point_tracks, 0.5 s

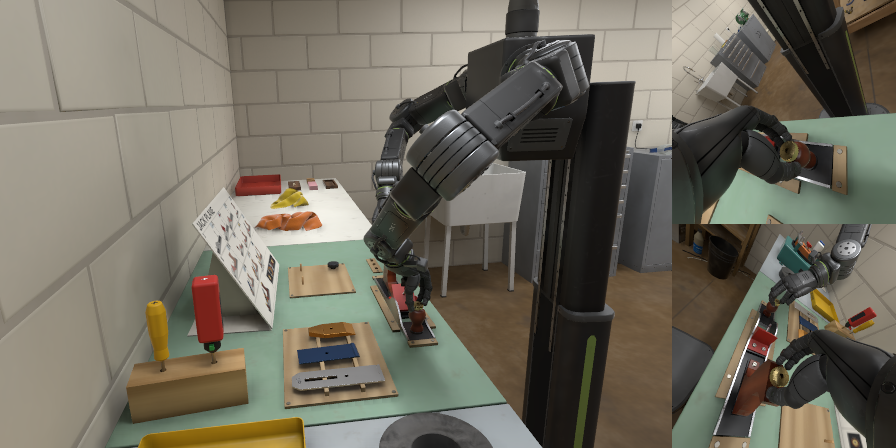R 146 51 1191, 4 96 28, -21 28 -94, 33, tips 13 17 104, 20 61 106, 4 64 106, -8 33 54, -18 33 49. L 176 173 970, 3 97 25, -66 21 -72, 30, tips 13 -18 104, 20 -61 105, 5 -61 105, -8 -34 54, -18 -33 50. Base. Camera 1357, -3 -96 -27
0: (389.5, 198.5, 1.157)
1: (390.5, 239.0, 1.216)
2: (388.7, 245.3, 1.166)
3: (0.013, 0.017, 0.104)
4: (0.020, 0.061, 0.106)
5: (0.004, 0.064, 0.106)
6: (-0.008, 0.033, 0.054)
7: (-0.018, 0.033, 0.049)
10: (416.7, 250.2, 0.939)
11: (409.6, 306.4, 0.952)
12: (421.6, 298.7, 0.988)
13: (0.013, -0.018, 0.104)
14: (0.020, -0.061, 0.105)
15: (0.005, -0.061, 0.105)
16: (-0.008, -0.034, 0.054)
17: (-0.018, -0.033, 0.050)
base: (0.000, 0.000, 0.000)

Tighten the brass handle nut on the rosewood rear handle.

0: (388.6, 197.4, 1.156)
1: (380.9, 239.5, 1.205)
2: (396.7, 242.9, 1.174)
3: (0.012, 0.017, 0.104)
4: (0.020, 0.061, 0.105)
5: (0.006, 0.060, 0.105)
6: (-0.008, 0.033, 0.055)
7: (-0.018, 0.033, 0.050)
10: (417.4, 250.1, 0.937)
11: (411.5, 305.5, 0.955)
12: (421.1, 299.0, 0.984)
13: (0.013, -0.026, 0.104)
14: (0.020, -0.057, 0.105)
15: (0.005, -0.058, 0.105)
16: (-0.008, -0.034, 0.056)
17: (-0.018, -0.033, 0.049)
